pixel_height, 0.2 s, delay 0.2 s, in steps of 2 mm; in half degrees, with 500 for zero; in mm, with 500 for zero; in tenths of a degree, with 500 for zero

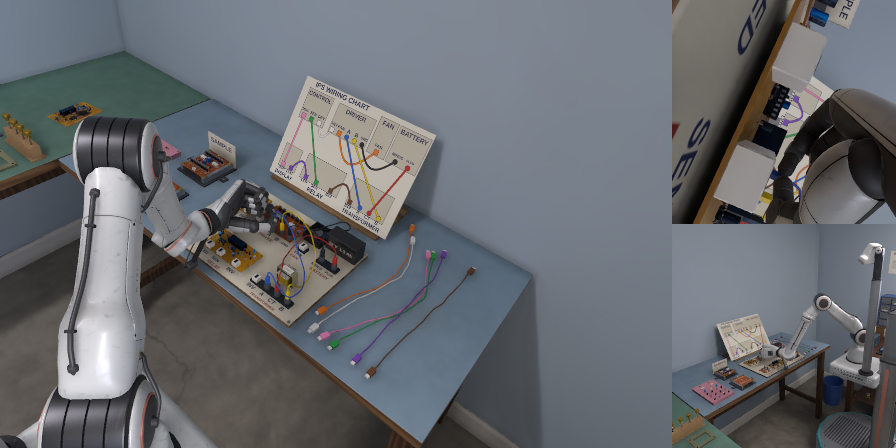R -64 838 949, 94 27 19, -19 -2 98, 0, tips 24 54 155, 26 77 157, 9 63 90, -14 61 80, -32 59 72. Base. Camera 1719, 7 66 74, 99 -11 0

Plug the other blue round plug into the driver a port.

R277219435500500500500t505526485i506475483m500500500r500501500l500500500 B500500500
